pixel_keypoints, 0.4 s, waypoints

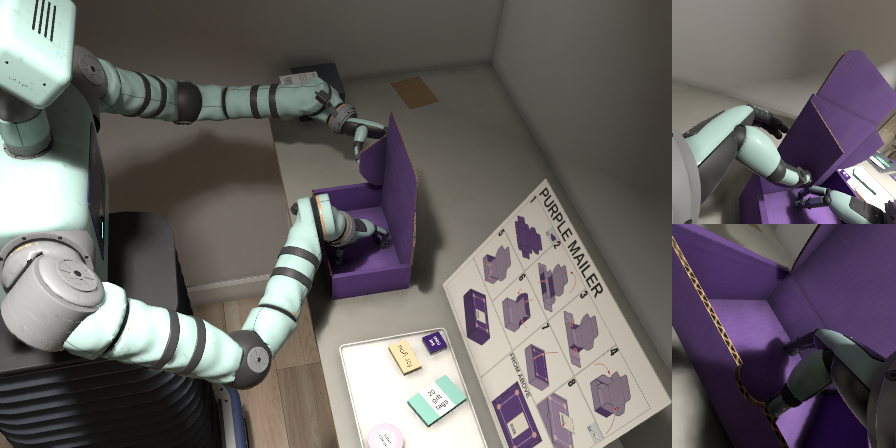R 47 56 1405, 3 65 76, 86 -41 32, 81, tips 13 -8 102, 18 88 105, 3 90 105. L 88 -124 1390, 18 89 -43, -98 14 -12, 59, tips 13 -2 104, 18 -73 106, 4 -73 105. Base. Camera 1956, 0 -66 -75

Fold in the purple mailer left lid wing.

R523486505501560504543529505t500502500i500501500m501498501 L535334494535410495559406492t500484500i500514500m500515500 B500500500
